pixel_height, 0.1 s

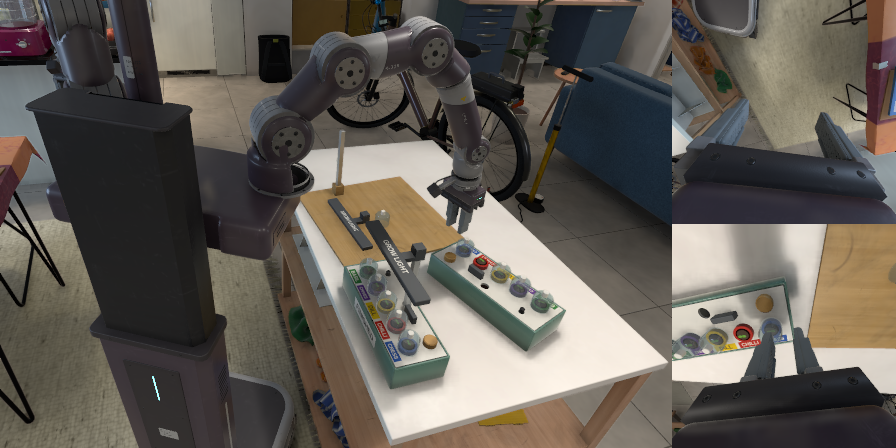R 349 655 938, 9 99 6, -58 0 81, 28. L -655 508 1198, 0 100 0, -98 0 22, 94. Base. Camera 803, 4 58 81, 100 -6 0

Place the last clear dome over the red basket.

R436212148499500503500 L084105295500500500500 B500500500
